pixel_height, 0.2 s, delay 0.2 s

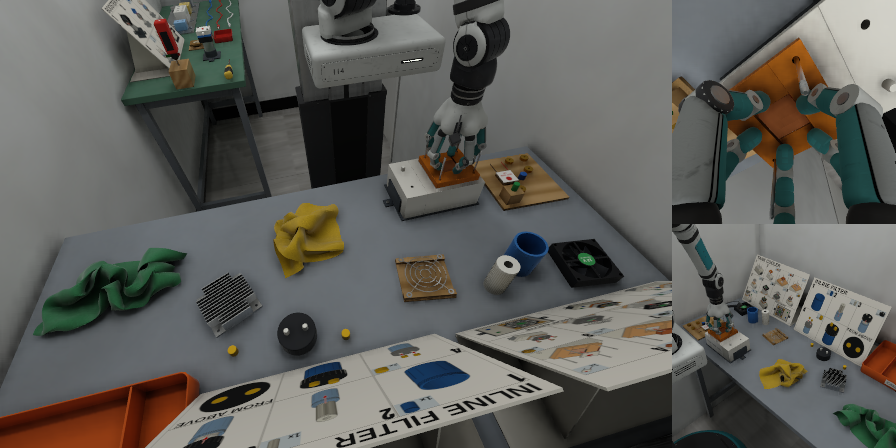R 240 472 583, 1 100 -1, -24 1 97, 48, tips 0 -34 146, 30 -10 146, 19 26 146, -17 25 146, -29 -10 146. Base. Camera 578, -4 76 64, 100 6 0

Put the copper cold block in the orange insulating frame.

R449156113500500500504t500502500i504498502m502501501r496503501l499499500 B500500500
